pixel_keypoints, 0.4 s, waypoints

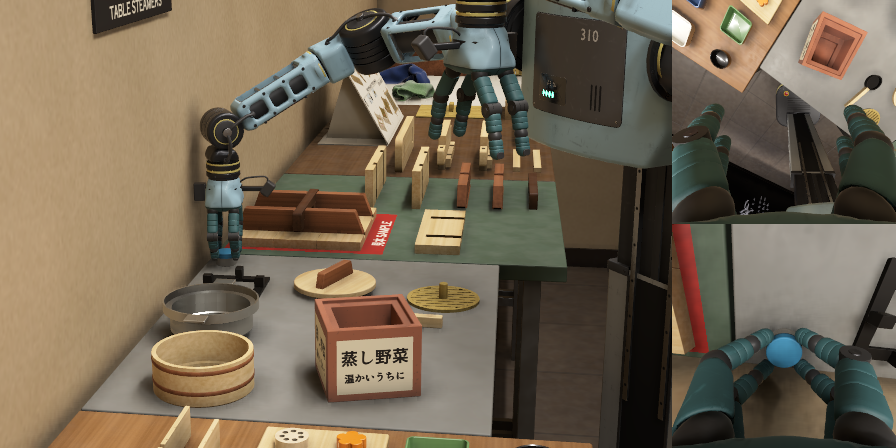R -198 45 2016, 1 96 27, -1 27 -96, 20, tips 19 -18 131, 19 18 131, -19 19 131, -19 -19 131. L 171 -105 1354, 1 96 27, -46 -24 85, 112, tips 19 66 131, 19 -66 131, -19 -66 131, -19 66 131. Base. Camera 1471, -1 -96 -27

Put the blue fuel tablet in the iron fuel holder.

R388441500390534496389540504t500505498i500491497m500490497r500510497 L642220500610355500672383500 B500500500
